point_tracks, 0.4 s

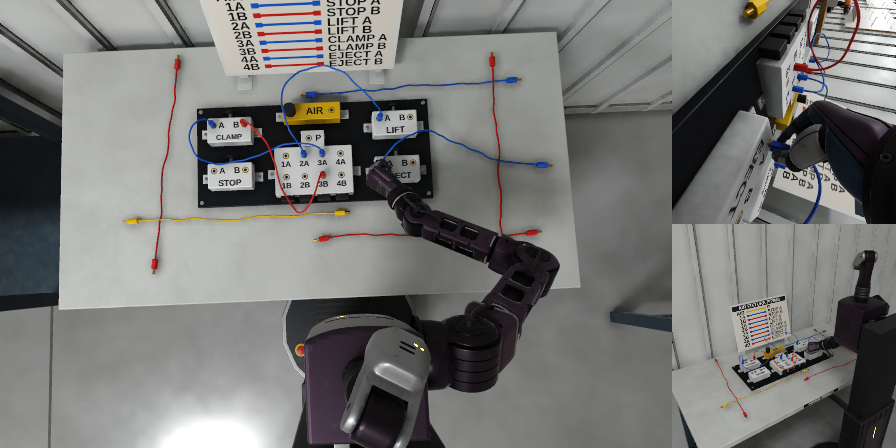R 116 -150 1216, 16 -73 67, -98 -21 0, 2, tips 11 29 103, 13 49 105, 6 38 53, -8 36 47, -18 35 42. Base. Camera 2113, -1 -11 -99
0: (376.0, 196.3, 1.136)
1: (385.1, 164.3, 1.216)
2: (376.5, 162.5, 1.216)
3: (0.011, 0.029, 0.103)
4: (0.013, 0.049, 0.105)
5: (0.006, 0.038, 0.053)
6: (-0.008, 0.036, 0.047)
7: (-0.018, 0.035, 0.042)
base: (0.000, 0.000, 0.000)

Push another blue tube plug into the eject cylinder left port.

0: (376.5, 196.5, 1.146)
1: (385.1, 164.9, 1.226)
2: (377.5, 163.2, 1.226)
3: (0.019, 0.051, 0.094)
4: (0.018, 0.026, 0.094)
6: (-0.009, 0.035, 0.047)
7: (-0.018, 0.035, 0.043)
